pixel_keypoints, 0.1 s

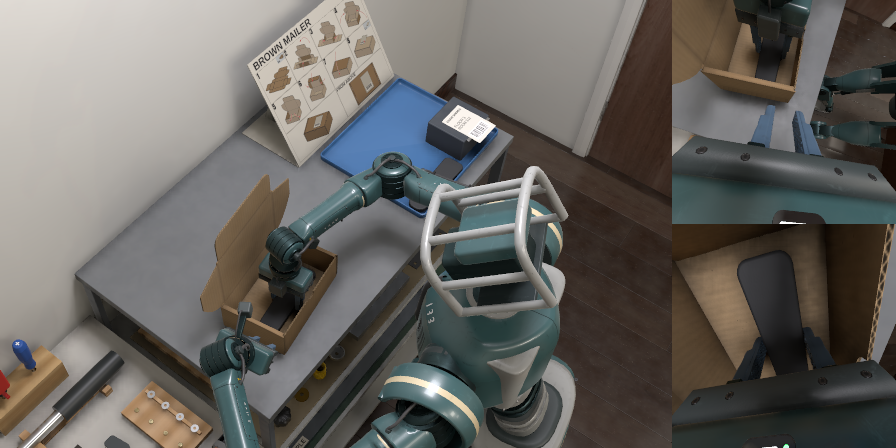R -110 167 1927, -2 59 81, 88 39 -26, 52. L -148 247 1739, 28 3 96, 88 40 -26, 26. Base. Camera 1666, 2 -60 -80

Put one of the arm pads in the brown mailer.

R449565500434597501467621499 L404690500 B500500500
